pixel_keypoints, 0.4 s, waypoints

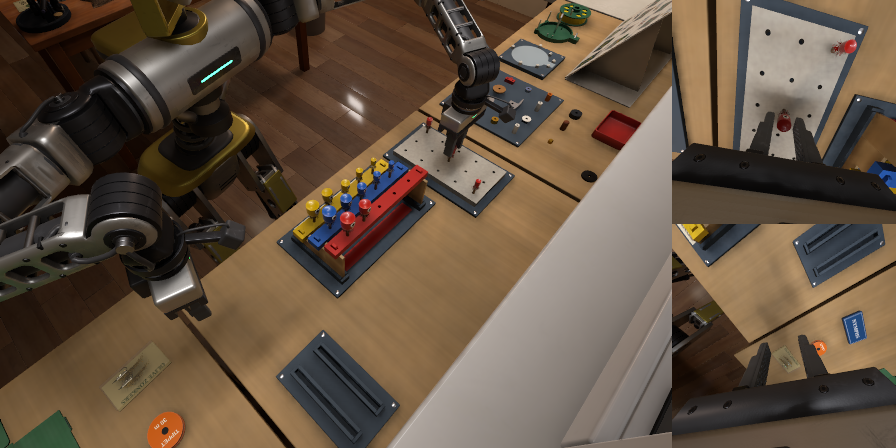R -198 105 542, 2 55 83, 47 73 -50, 40. L 278 -183 906, 2 56 83, -70 60 -38, 27. Base. Camera 1527, -2 -56 -83

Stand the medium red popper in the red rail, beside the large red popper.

R327547500 L628322500612389504619379496 B500500500
